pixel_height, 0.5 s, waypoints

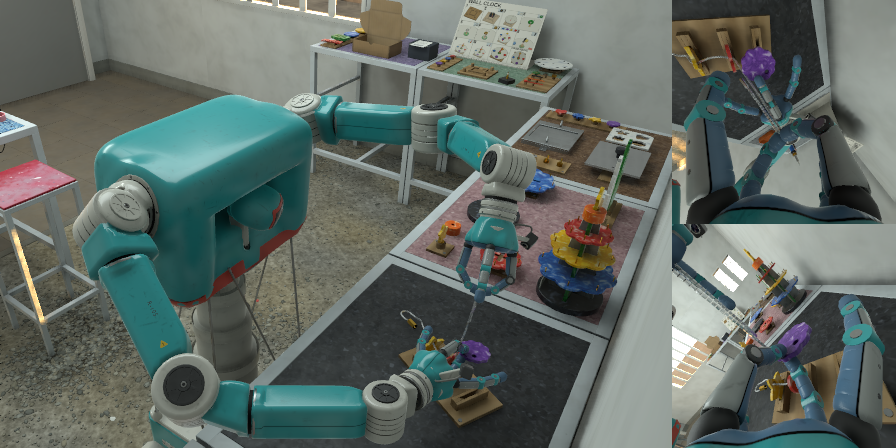R 243 706 718, 70 11 70, -8 99 -8, 0, tips 0 -5 122, 76 0 121, 0 8 122, -75 0 122. L 256 587 730, -19 82 -53, 94 0 -33, 0, tips 0 4 112, 75 0 121, 0 -4 113, -75 0 122. Base. Camera 817, 2 53 85, 100 -3 0

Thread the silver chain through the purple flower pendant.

R461352110500501500499t500514490i500500500m500480485r500500500 L484305227500500499500t500493494i500500500m500511492r500500500 B500500500
